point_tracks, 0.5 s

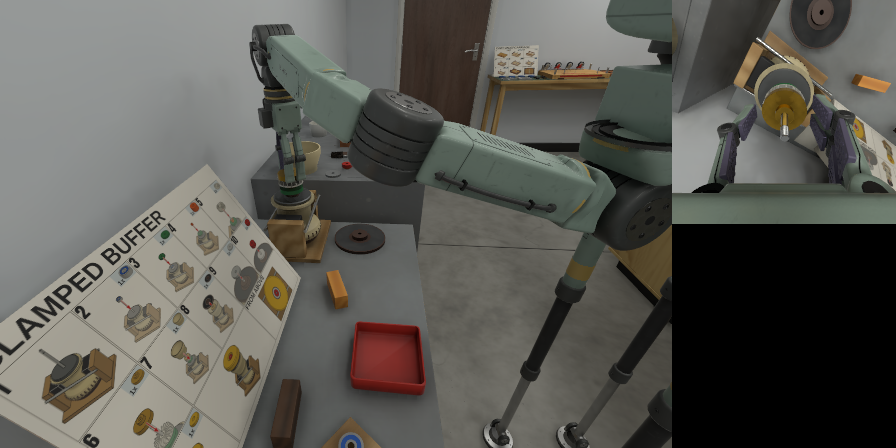R -107 -126 732, 4 85 52, 45 45 -77, 69. Camera 470, -4 -85 -52
0: (281.4, 113.1, 0.670)
1: (281.5, 161.5, 0.767)
2: (294.8, 174.0, 0.698)

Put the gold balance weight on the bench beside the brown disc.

0: (281.5, 113.1, 0.671)
1: (285.4, 164.9, 0.747)
2: (290.7, 169.9, 0.719)
